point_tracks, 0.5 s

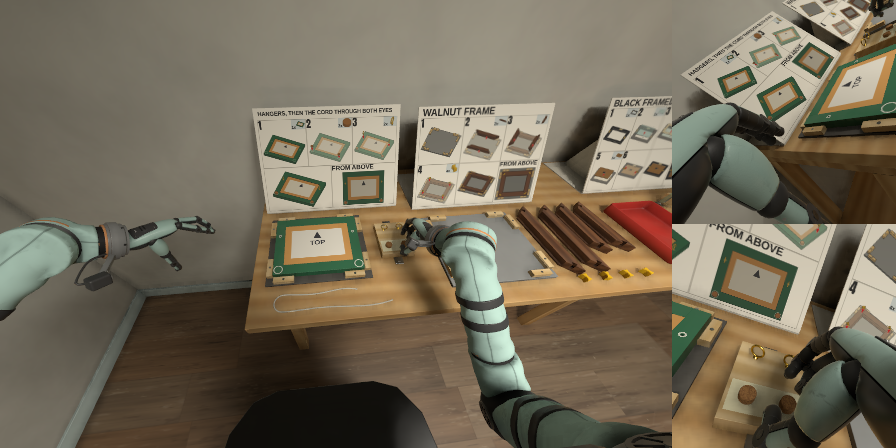R 167 44 576, -39 48 78, 21 -78 58, 18, tips 14 17 90, 14 60 91, 5 37 63. L -313 52 494, 31 51 80, -53 79 -30, 81, tips 13 10 103, 18 -89 104, 3 -90 105. Base. Head -5 42. Camera 518, 1 -66 -75
0: (434.6, 216.9, 0.482)
1: (399.6, 246.5, 0.565)
2: (400.3, 234.2, 0.587)
3: (0.014, 0.017, 0.090)
4: (0.014, 0.060, 0.091)
5: (0.005, 0.037, 0.063)
10: (137.8, 217.6, 0.398)
11: (176.1, 266.0, 0.478)
12: (209.2, 228.5, 0.509)
13: (0.013, 0.010, 0.103)
14: (0.018, -0.089, 0.104)
15: (0.003, -0.090, 0.105)
base: (0.000, 0.000, 0.000)
head: (-0.087, 0.732)

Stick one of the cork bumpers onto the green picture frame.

0: (428.6, 222.3, 0.497)
1: (394.0, 249.0, 0.580)
2: (397.4, 238.6, 0.603)
3: (0.014, 0.019, 0.090)
5: (0.005, 0.037, 0.062)
10: (137.6, 217.7, 0.398)
11: (176.0, 266.1, 0.479)
12: (209.0, 228.5, 0.509)
15: (0.003, -0.089, 0.105)
